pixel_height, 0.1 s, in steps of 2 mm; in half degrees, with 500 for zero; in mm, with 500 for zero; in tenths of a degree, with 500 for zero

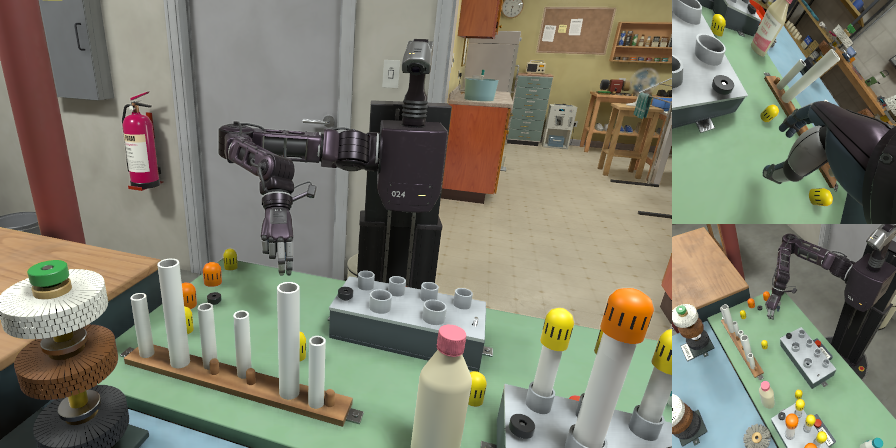R -95 432 847, 1 100 0, 13 -1 -99, 50, tips 12 8 105, 19 71 105, 5 71 105, -8 34 54, -18 33 49. Base. Camera 1451, 1 37 93, 100 -3 0

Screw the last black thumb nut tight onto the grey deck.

R259266500500490501501t500500500i500500500m500501501r500500501l500500501 B500500500
